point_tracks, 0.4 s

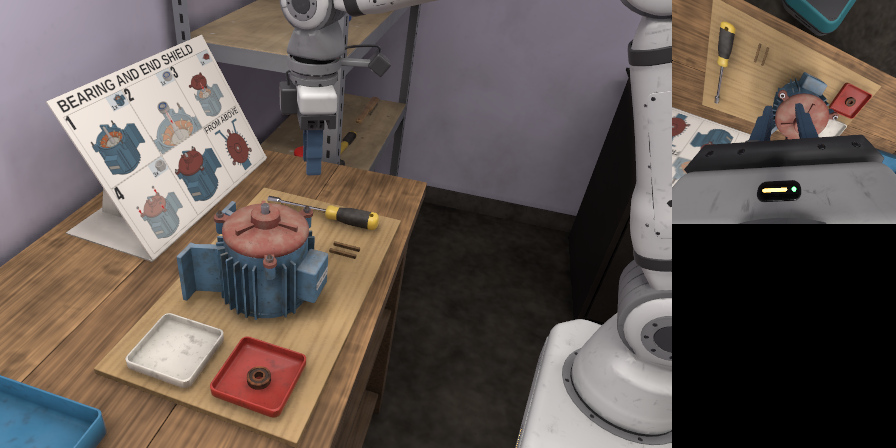R -35 -94 776, -5 82 57, 16 57 -81, 32. Camera 602, 5 -82 -57
0: (312.9, 78.7, 0.708)
1: (309.0, 150.6, 0.797)
2: (313.3, 167.4, 0.755)

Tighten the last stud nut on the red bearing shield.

0: (334.9, 43.9, 0.672)
1: (298.8, 122.3, 0.760)
2: (364.9, 140.3, 0.722)
